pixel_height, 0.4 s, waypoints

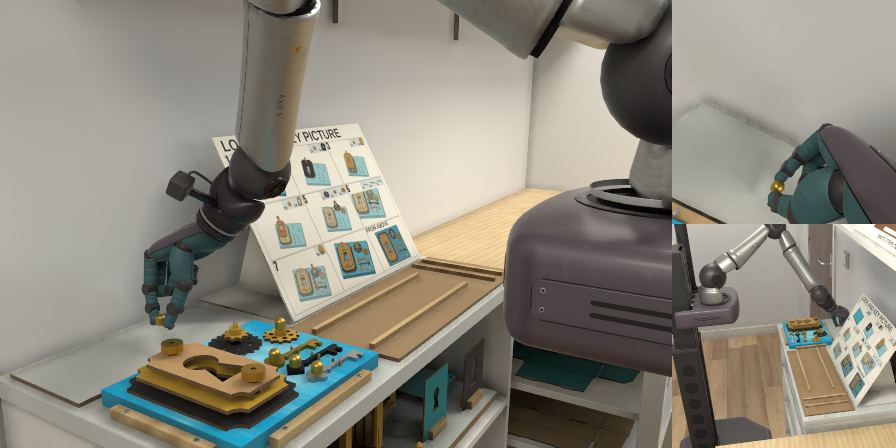R -227 300 795, -15 96 -23, -83 0 55, 2, tips 15 34 125, 16 58 126, 7 44 68, -10 41 60, -22 40 54. Base. Camera 346, 0 22 98, 100 0 0

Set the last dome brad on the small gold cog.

R213298076501500499498t501505499i501494498m500500500r500500500l501500500 B500500500
